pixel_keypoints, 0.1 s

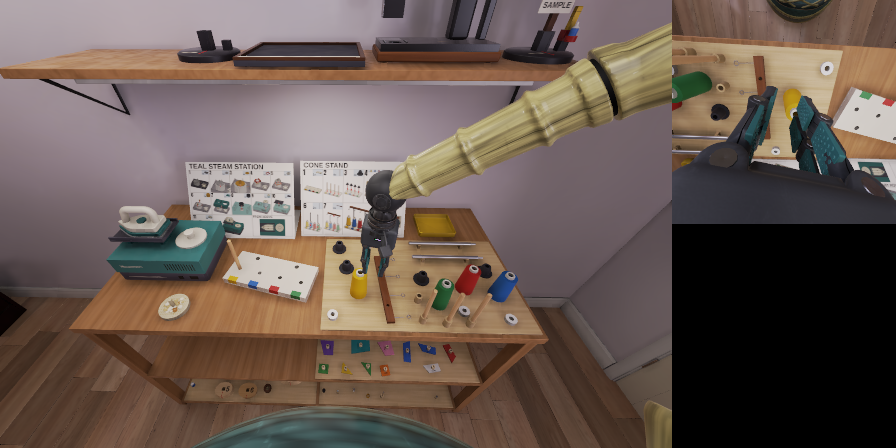R 102 106 685, -1 75 66, -97 -18 19, 29. Base. Camera 743, 0 -75 -66

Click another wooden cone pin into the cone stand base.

R564517484565569484547563485 B500500500
